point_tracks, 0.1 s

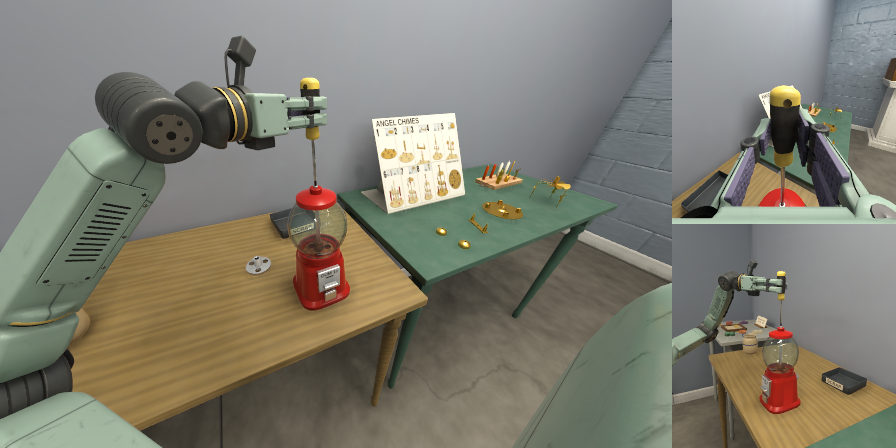R -48 -206 407, 58 -40 71, 82 31 -49, 31. Base. Camera 522, 0 -84 -55
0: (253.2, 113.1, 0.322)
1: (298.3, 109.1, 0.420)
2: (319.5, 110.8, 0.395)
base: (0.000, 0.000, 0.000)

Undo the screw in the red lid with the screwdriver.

0: (264.1, 113.8, 0.313)
1: (299.9, 110.7, 0.415)
2: (318.1, 111.5, 0.401)
